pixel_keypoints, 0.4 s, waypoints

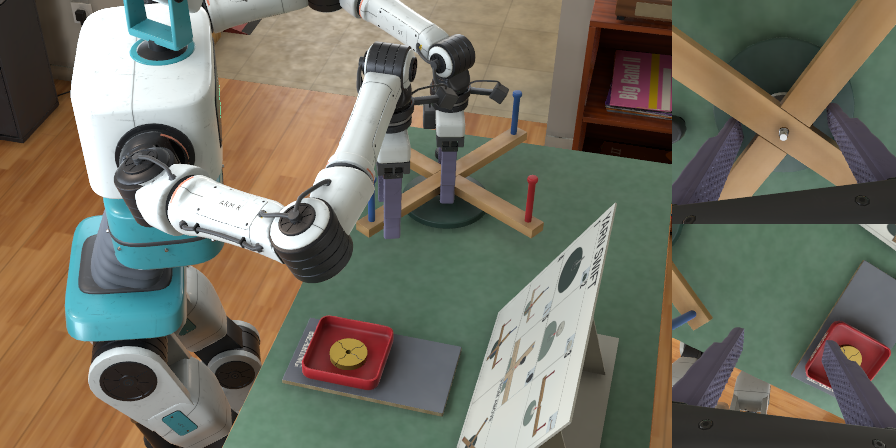R 82 -19 1589, 3 77 63, 6 63 -77, 80. L 201 -80 1882, 3 77 63, -4 63 -77, 86. Base. Camera 1183, -3 -77 -63

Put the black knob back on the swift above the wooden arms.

R552385500 L612321488610431488607380489 B500500500
